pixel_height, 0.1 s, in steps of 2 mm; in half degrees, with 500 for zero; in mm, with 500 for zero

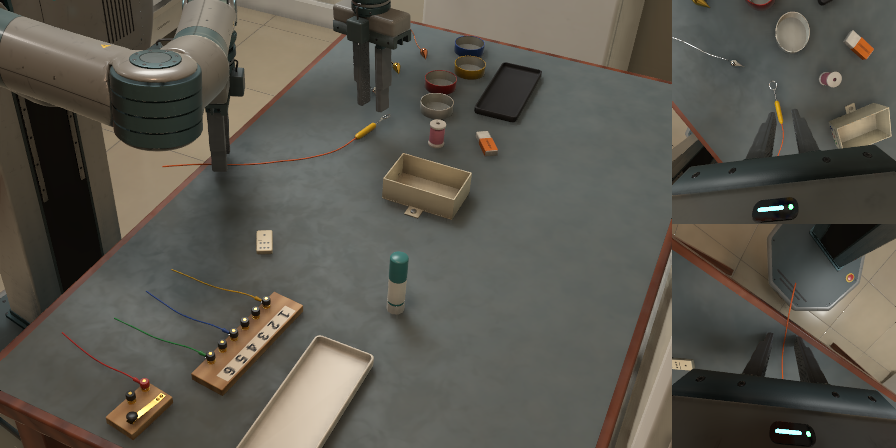R -179 851 1214, -1 100 0, 0 0 100, 40. L 75 804 1318, 6 100 -7, 75 -9 -66, 30. Camera 1653, 1 63 77, 100 -1 0

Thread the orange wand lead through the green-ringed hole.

R220159396500500499499 L376095431488510489500
